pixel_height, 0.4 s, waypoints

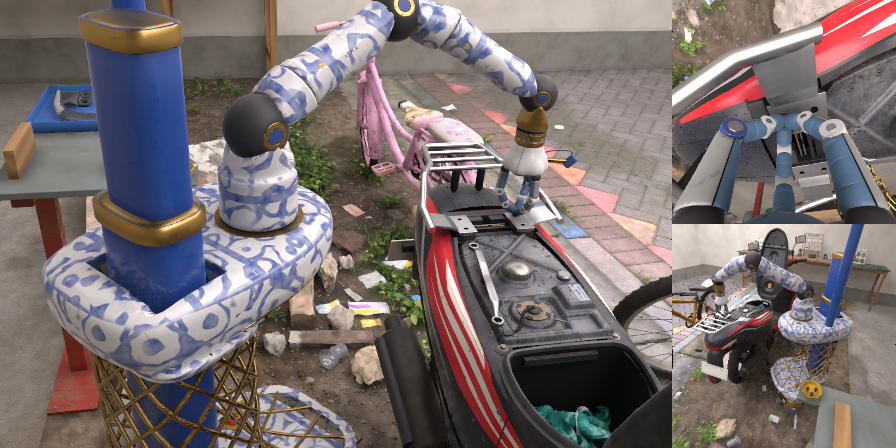R 405 651 1255, 0 100 0, -58 0 -82, 0, tips 0 -8 144, 7 4 144, -7 4 144. Base. Camera 705, 1 49 87, 100 -3 0

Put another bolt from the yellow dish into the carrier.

R516207054500500500522t500488503i510505503m491505503 B500500500
